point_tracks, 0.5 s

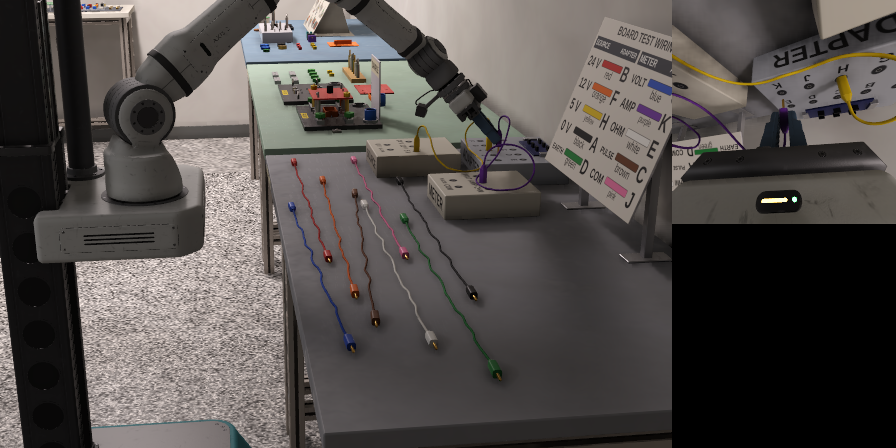R 340 -188 2088, 66 75 10, 20 -30 93, 12. Base. Camera 590, -1 -95 -32
0: (457.5, 93.0, 2.076)
1: (493.3, 137.1, 2.073)
2: (494.0, 133.9, 2.103)
base: (0.000, 0.000, 0.000)

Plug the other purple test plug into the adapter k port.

0: (457.8, 95.8, 2.076)
1: (493.7, 139.4, 2.078)
2: (494.1, 137.3, 2.097)
